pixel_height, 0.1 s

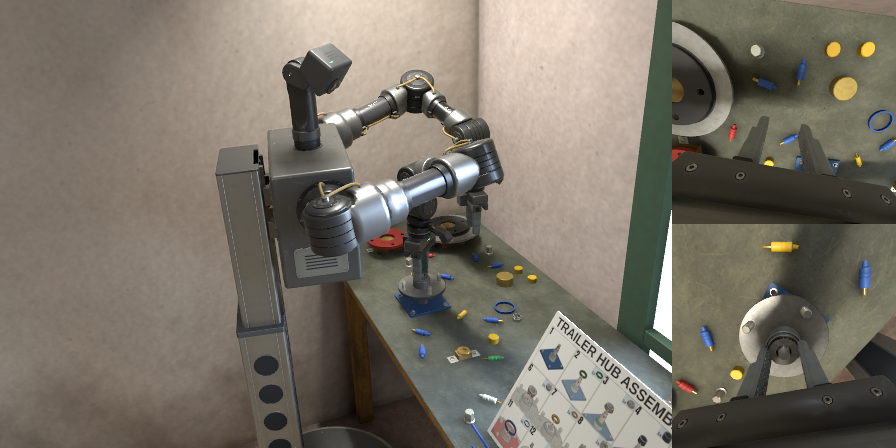R 158 875 1502, 0 100 0, -49 0 -87, 36. L 334 829 1672, 0 100 0, 17 0 -99, 39. Base. Camera 971, -4 43 90, 100 9 0

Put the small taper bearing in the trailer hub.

R420272096499500499515 L472225142 B500500500
